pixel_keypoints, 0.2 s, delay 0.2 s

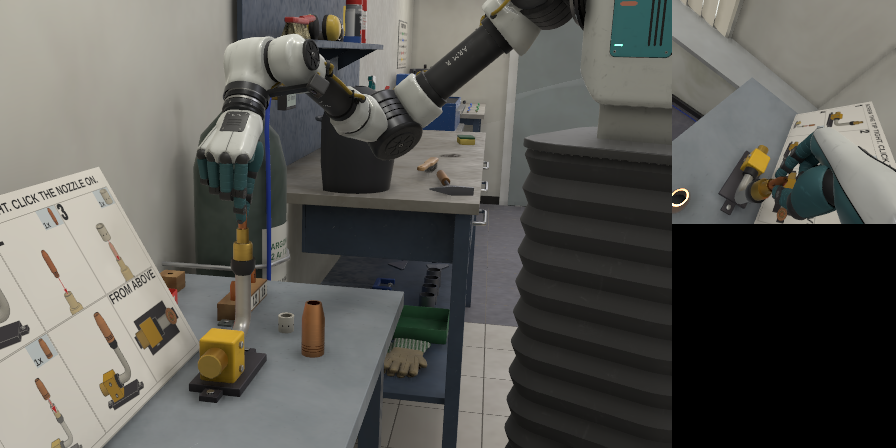R -129 -18 1032, -1 97 23, -20 22 -95, 0, tips 13 37 124, 17 58 126, 6 44 67, -10 40 60, -21 40 54. Base. Camera 1256, 2 -97 -23

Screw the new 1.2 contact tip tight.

R405349500412478496400480505t505514495i501485495m500500497r500501497l500501497 B500500500
